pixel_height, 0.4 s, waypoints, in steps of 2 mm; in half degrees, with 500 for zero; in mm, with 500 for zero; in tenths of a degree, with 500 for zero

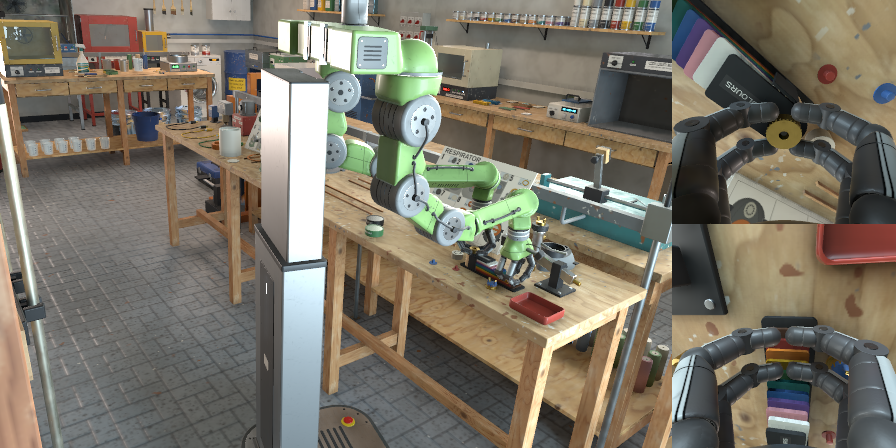R 560 735 1474, 11 99 9, -81 14 -56, 3, tips 18 -10 130, 18 9 130, -18 9 131, -18 -9 130. L 467 708 1602, 0 100 0, -97 0 26, 9, tips 19 13 131, 18 -12 130, -18 -12 131, -18 13 130. Base. Camera 1574, 2 37 93, 100 -5 0

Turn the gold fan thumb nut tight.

R513281418499500500499t500500500i500500500m500504503r500500500 L473252433500500500491t500496499i500507499m500506498r500493498 B500499500
